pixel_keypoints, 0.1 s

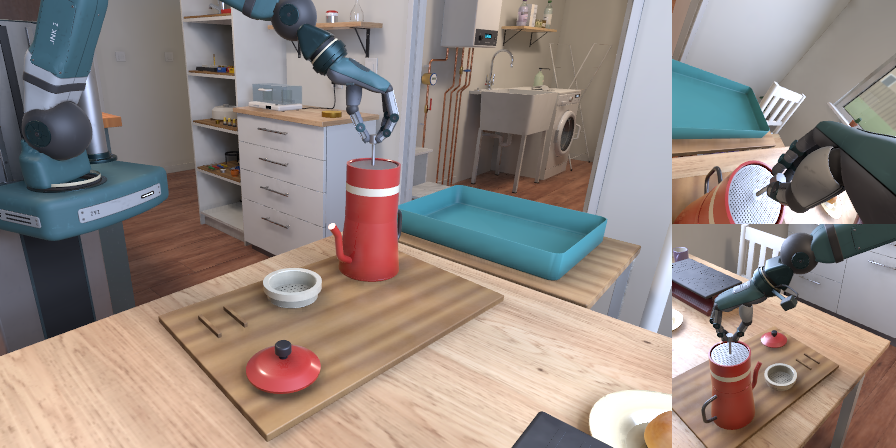R 66 -160 823, 10 94 33, 99 -6 -15, 8, tips 15 36 124, 21 59 125, 5 58 125. Camera 1162, 2 -94 -35

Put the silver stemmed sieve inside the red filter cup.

R530280510530384508540382509t501511496i500493498m500496498
